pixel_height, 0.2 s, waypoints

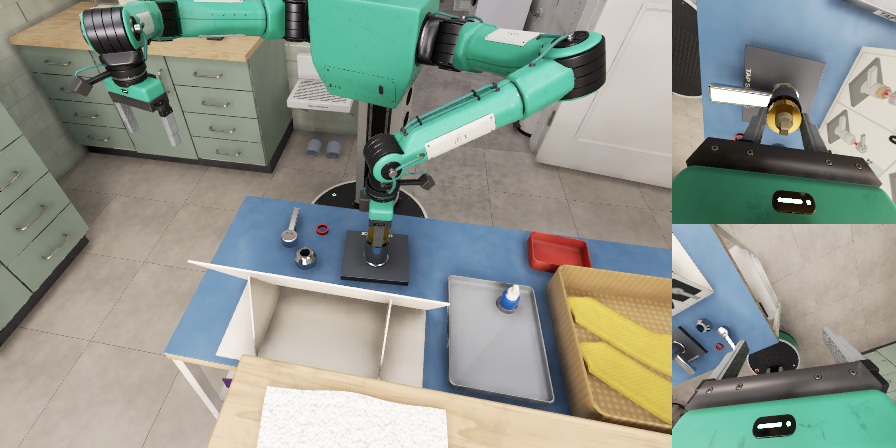R -399 458 712, 0 100 0, -90 0 44, 110. L 89 649 590, 1 100 0, -10 0 -99, 47. Camera 759, -1 72 69, 100 1 0

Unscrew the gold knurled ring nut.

R153131302500500500500 L377230114499500500515
